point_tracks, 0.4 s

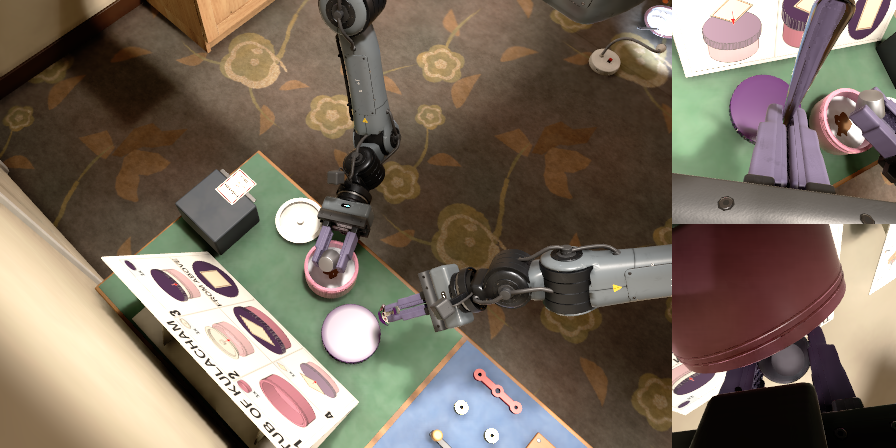R -12 70 1080, -33 87 -38, 93 21 -32, 38. L 100 147 971, -75 32 58, -26 -95 19, 6. Base. Camera 1109, 2 -40 -92
0: (349.2, 205.5, 1.126)
1: (314.5, 257.1, 1.090)
2: (343.2, 264.3, 1.071)
10: (457.8, 292.7, 0.902)
11: (392.9, 303.2, 0.974)
12: (397.3, 318.3, 0.969)
base: (0.000, 0.000, 0.000)

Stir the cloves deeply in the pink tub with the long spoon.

0: (349.4, 205.4, 1.129)
1: (317.0, 256.7, 1.087)
2: (341.3, 263.4, 1.075)
10: (455.2, 293.3, 0.892)
11: (393.5, 302.0, 0.972)
12: (394.2, 314.0, 0.965)
